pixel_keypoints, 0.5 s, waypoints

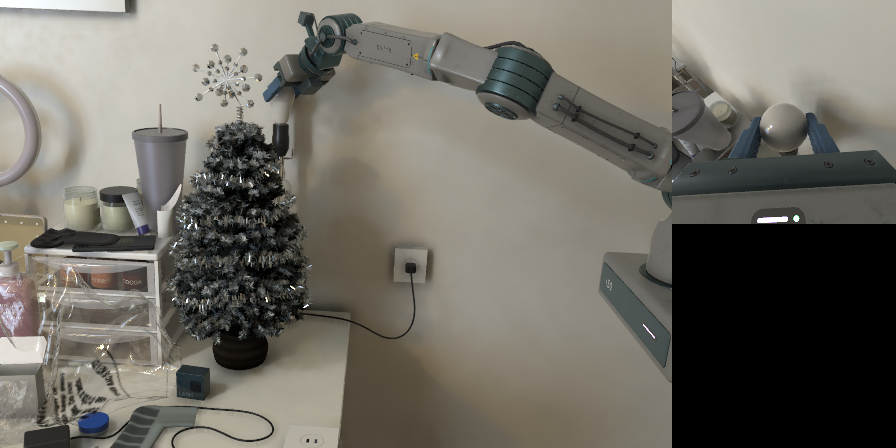R -114 -269 1440, -55 35 75, 76 -16 63, 53. Camera 668, 4 -96 -29

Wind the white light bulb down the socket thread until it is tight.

R462263489425309505464308496
